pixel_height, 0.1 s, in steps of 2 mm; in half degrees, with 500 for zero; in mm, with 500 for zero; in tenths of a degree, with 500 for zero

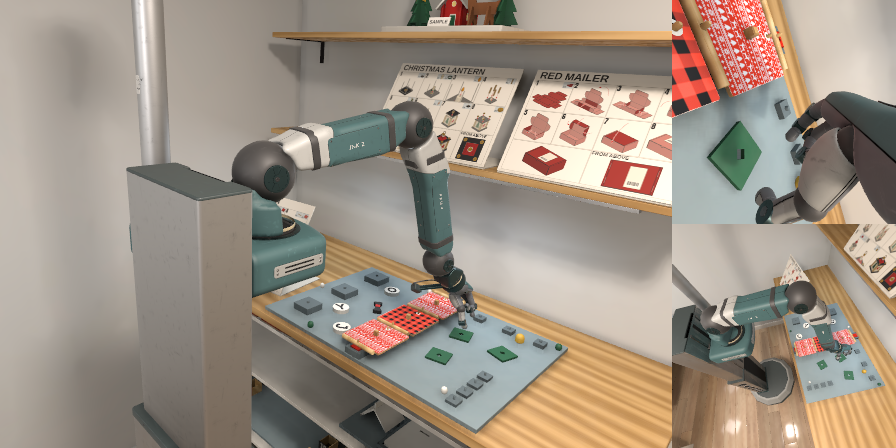R 392 640 1205, 36 91 -20, 49 -1 87, 40, tips 15 9 115, 15 85 117, 7 44 74. Base. Camera 1582, 2 30 95, 100 -5 0

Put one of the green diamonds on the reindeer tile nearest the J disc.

R468320471500500501501t500500500i500500500m500500499 B500500500
